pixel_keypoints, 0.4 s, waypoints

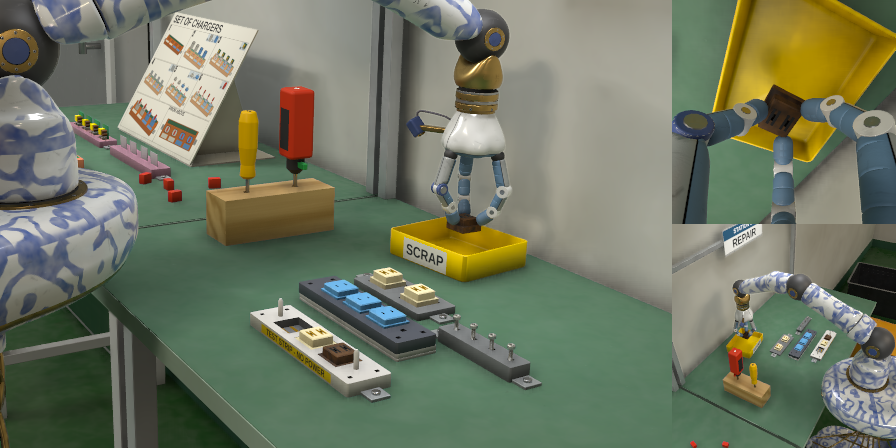R 189 -16 1446, -4 96 28, 86 -11 51, 31, tips 0 -23 147, 21 12 146, -20 11 146. Base. Camera 467, 3 -96 -28

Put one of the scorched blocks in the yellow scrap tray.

R637361502620485505640481499t500506498i495495498m505496498
